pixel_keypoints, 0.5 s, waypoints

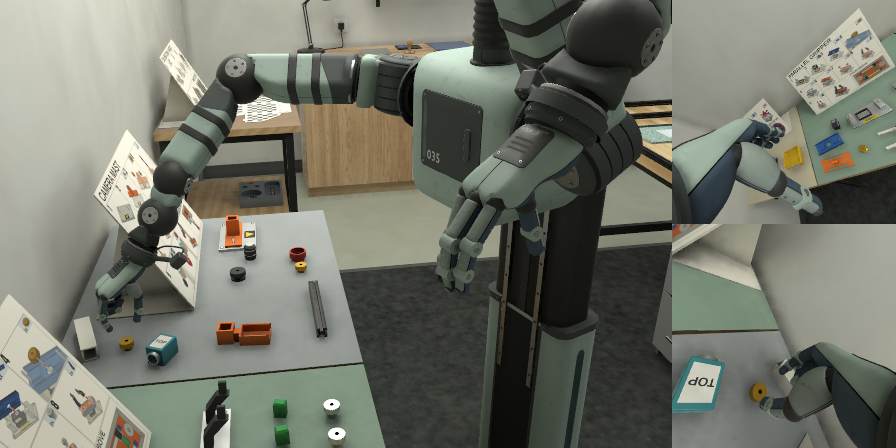R -384 176 1196, 3 91 42, -83 26 -50, 23, tips 12 15 104, 13 64 105, 5 36 63, -8 34 56. L 134 30 567, 3 91 42, 87 -23 43, 81, tips 13 10 103, 18 -89 104, 3 -89 105, -11 -90 102. Base. Camera 710, -3 -91 -42

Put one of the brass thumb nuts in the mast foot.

R280589518302668517279680517t500500500m500500500r500500500 L664348499698530499606574499
